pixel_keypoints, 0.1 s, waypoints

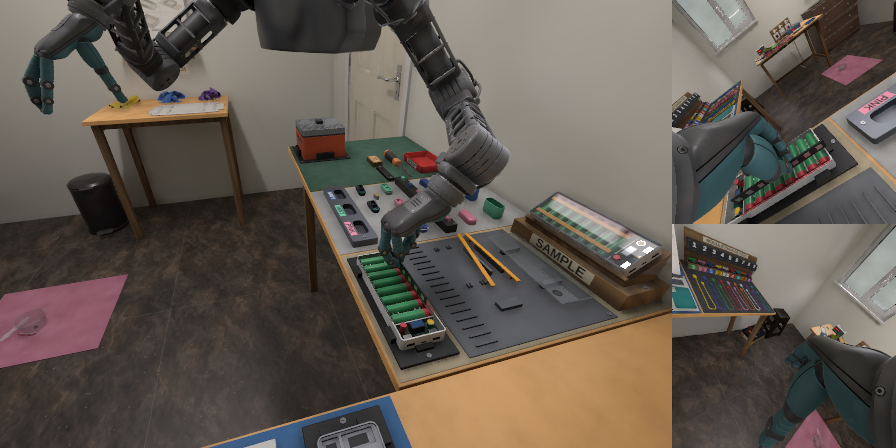R -456 -223 581, 0 85 53, -69 39 -61, 96, tips 15 -12 123, 21 106 124, 4 106 125, -13 107 122. L 117 61 601, -2 85 53, 96 -13 24, 0, tips 15 -43 124, 23 -54 125, 6 -54 125, -10 -42 56. Base. Camera 431, 0 -85 -53

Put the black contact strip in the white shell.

R219200501285309501211324501 L555467484554551485544553486t510451462i494527484m498526482r500500500 B500500500
